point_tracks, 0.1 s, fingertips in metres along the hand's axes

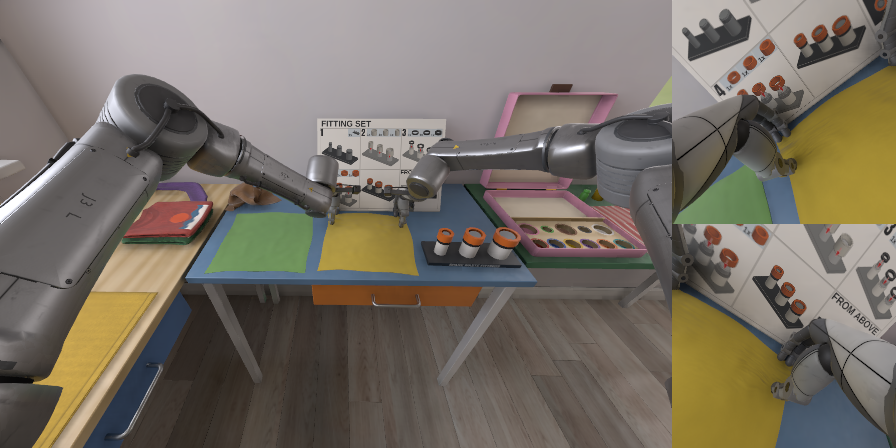R 206 -17 797, 0 78 62, 7 -62 78, 36, tips 15 26 134, 25 78 135, 7 78 135, -11 44 71. L -9 -27 809, 0 78 62, -7 62 -78, 36, tips 14 -26 134, 25 -78 135, 6 -78 135, -11 -44 71. Base. Head 0 38. Camera 1256, 0 -79 -62
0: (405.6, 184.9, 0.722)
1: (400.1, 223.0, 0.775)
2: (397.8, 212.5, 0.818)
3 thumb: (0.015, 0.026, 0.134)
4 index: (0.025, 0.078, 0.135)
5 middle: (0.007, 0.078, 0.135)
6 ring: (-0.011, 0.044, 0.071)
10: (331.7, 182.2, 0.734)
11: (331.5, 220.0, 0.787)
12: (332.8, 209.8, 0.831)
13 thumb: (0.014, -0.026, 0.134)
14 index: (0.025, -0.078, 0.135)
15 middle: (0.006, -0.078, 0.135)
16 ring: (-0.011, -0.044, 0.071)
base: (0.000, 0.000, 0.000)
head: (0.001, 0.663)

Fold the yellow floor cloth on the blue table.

0: (405.9, 185.5, 0.721)
1: (399.7, 220.1, 0.788)
2: (398.9, 216.3, 0.804)
3 thumb: (0.018, 0.058, 0.123)
4 index: (0.023, 0.061, 0.131)
5 middle: (0.006, 0.062, 0.130)
6 ring: (-0.011, 0.044, 0.068)
10: (331.7, 183.2, 0.734)
11: (331.9, 217.6, 0.800)
12: (332.3, 214.0, 0.816)
13 thumb: (0.017, -0.057, 0.124)
14 index: (0.023, -0.062, 0.131)
15 middle: (0.006, -0.063, 0.130)
16 ring: (-0.011, -0.044, 0.068)
